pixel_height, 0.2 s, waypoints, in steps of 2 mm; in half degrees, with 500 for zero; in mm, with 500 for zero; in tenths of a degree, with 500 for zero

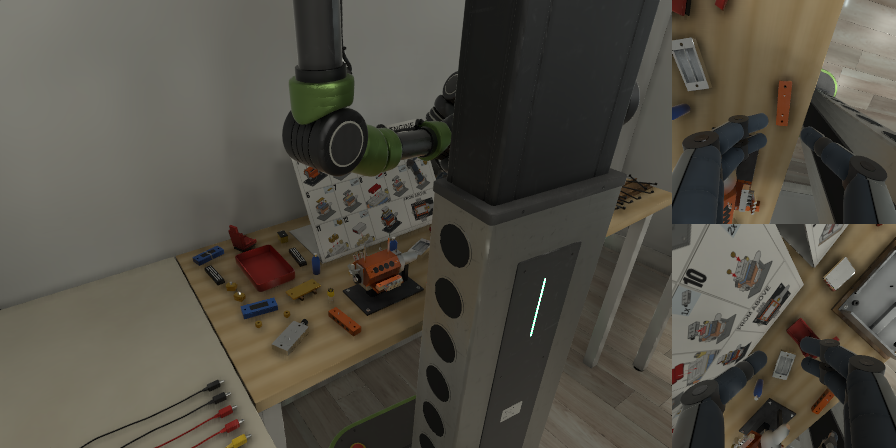R 235 478 1077, 5 100 2, 97 -4 -25, 34, tips 0 -26 146, 12 25 147, -12 25 147. L 268 526 824, 0 100 0, 64 0 -76, 33, tips 0 26 146, 12 -24 146, -12 -25 146. Base. Camera 1421, -1 50 87, 100 3 0

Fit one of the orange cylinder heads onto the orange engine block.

R428187455500500500499t500500500i500500500m500500500 L462254432500500500499t500500500i500500500m500500500 B500500500
